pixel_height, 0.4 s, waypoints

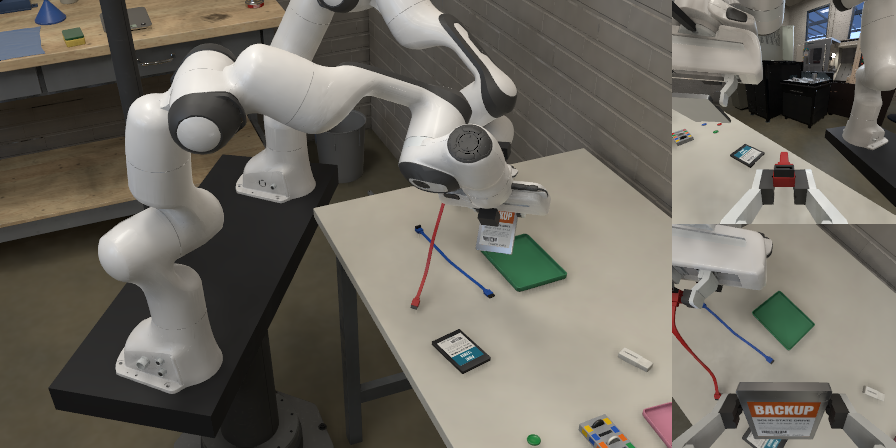R 273 867 1297, 31 80 51, 91 -9 -41, 69. L 206 911 1457, -49 0 -87, -87 0 49, 15. Camera 1118, -3 56 83, 100 5 0

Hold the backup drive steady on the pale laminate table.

R472168305545503482490 L453185207500500500485
